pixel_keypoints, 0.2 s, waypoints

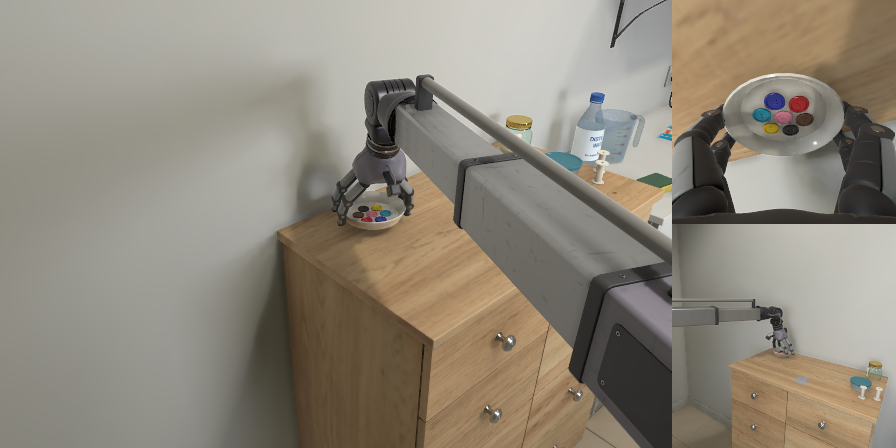R 70 -31 1077, -7 67 74, -96 15 -23, 115, tips 18 -65 147, 18 65 147, -18 67 147, -18 -68 147. Camera 1424, -2 -86 -51

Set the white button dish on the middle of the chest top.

R543399496564462495505475498t500509502i500487503m500485503r500516503
